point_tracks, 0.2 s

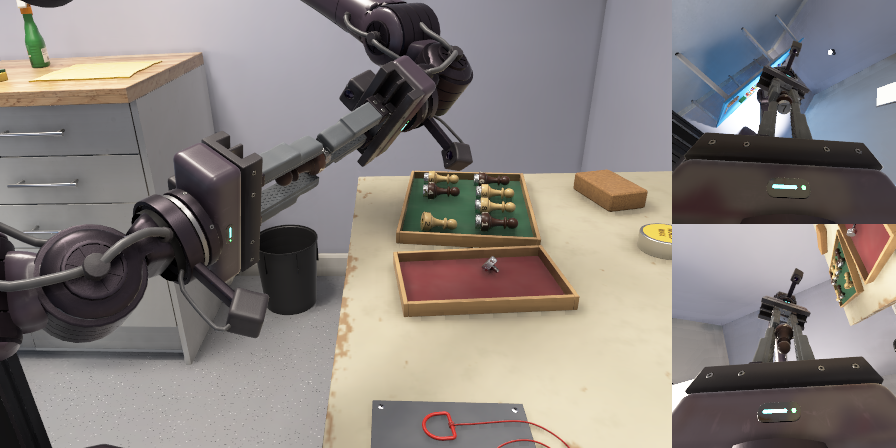R -29 -53 485, 66 -45 60, -12 73 67, 26. L -9 -71 507, -61 48 -63, 40 -49 -77, 19. Camera 350, -5 -90 -43
0: (194.5, 224.5, 0.412)
1: (305.4, 143.4, 0.469)
2: (301.3, 184.2, 0.500)
10: (394.8, 104.2, 0.582)
11: (333.7, 134.8, 0.492)
12: (317.6, 159.6, 0.522)

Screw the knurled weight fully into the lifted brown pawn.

0: (195.5, 220.4, 0.412)
1: (307.6, 156.7, 0.479)
2: (298.1, 167.7, 0.494)
10: (395.3, 104.2, 0.582)
11: (326.9, 132.7, 0.496)
12: (326.3, 163.0, 0.516)
